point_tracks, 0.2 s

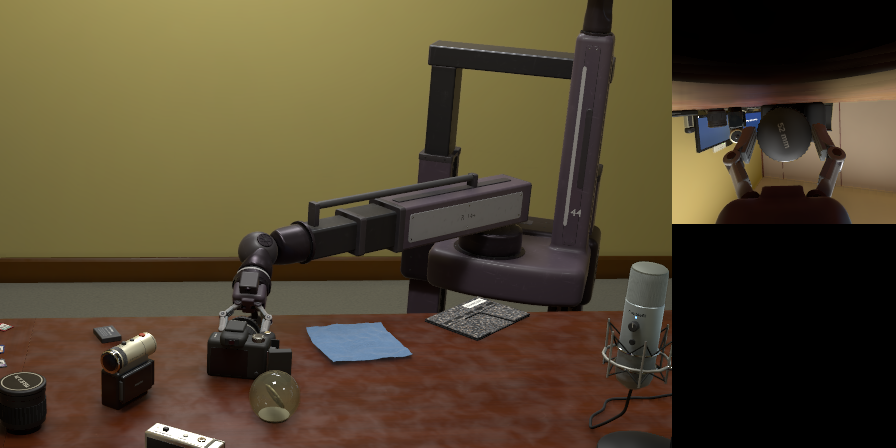R -160 188 1823, -8 70 -71, 100 7 -4, 59. Camera 767, 6 -95 -30
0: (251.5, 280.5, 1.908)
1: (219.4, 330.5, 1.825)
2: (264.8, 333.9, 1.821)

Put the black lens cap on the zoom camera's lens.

0: (252.1, 282.7, 1.899)
1: (220.5, 332.6, 1.816)
2: (262.9, 336.1, 1.812)
